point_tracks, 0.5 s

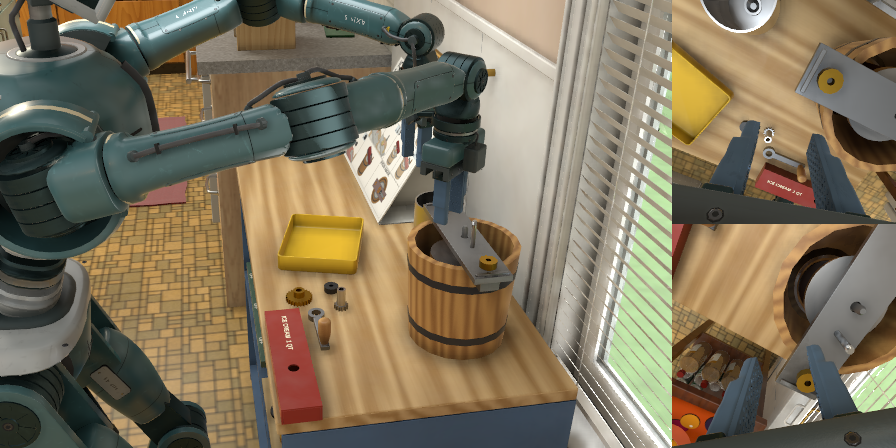R 171 -21 1147, 0 88 47, 59 -38 72, 38. L 138 -121 1318, 0 89 46, 41 42 -81, 40. Base. Camera 786, 1 -89 -46
0: (453.9, 135.0, 1.091)
1: (438.4, 216.1, 1.126)
2: (456.7, 202.2, 1.168)
10: (417.7, 86.9, 1.262)
11: (422.7, 159.7, 1.293)
12: (405.6, 147.7, 1.342)
base: (0.000, 0.000, 0.000)

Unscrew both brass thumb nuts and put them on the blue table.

0: (471.2, 142.2, 1.085)
1: (449.2, 221.0, 1.127)
2: (478.9, 211.8, 1.155)
10: (451.1, 111.0, 1.252)
11: (456.0, 183.8, 1.283)
12: (437.1, 171.1, 1.331)
